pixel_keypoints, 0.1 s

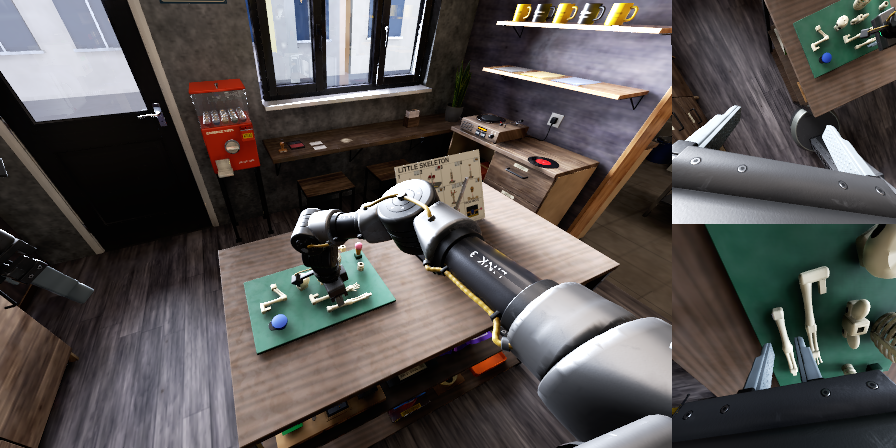R 5 216 789, 21 70 68, -39 -58 71, 29. L -394 81 360, 7 59 81, 97 16 -20, 110. Base. Camera 732, 0 -78 -63

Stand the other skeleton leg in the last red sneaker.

R493580521505623519499604518 L117514501 B500500500
